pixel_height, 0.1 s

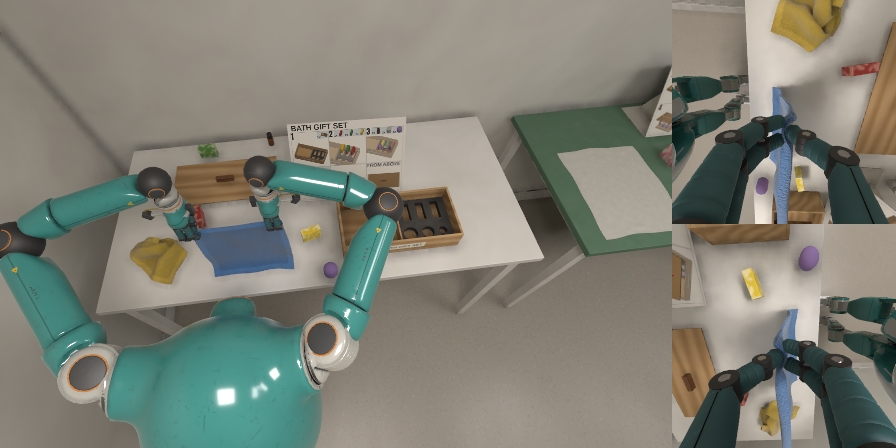R -190 840 496, -2 100 1, 12 1 -99, 0, tips 0 -9 145, 12 6 147, -12 6 147. L -424 842 466, -1 100 0, -13 0 99, 0, tips 0 10 146, 12 -7 147, -12 -6 148. Base. Camera 1101, -1 86 50, 100 2 0

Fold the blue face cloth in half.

R275212242503500500500t500526485i500479488m500479488 L196222240503500500500t500474485i500522488m500521488 B500500500
